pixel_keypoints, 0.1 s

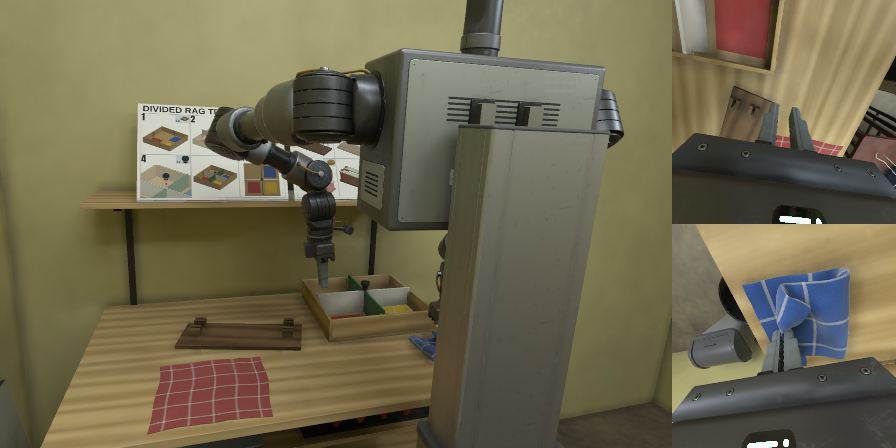R 315 331 1263, -2 94 35, -97 8 -25, 3. L -34 156 1197, 5 97 25, 26 22 -94, 16. Base. Camera 614, 4 -97 -22

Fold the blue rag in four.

R613617499614671501603673498 B500500500
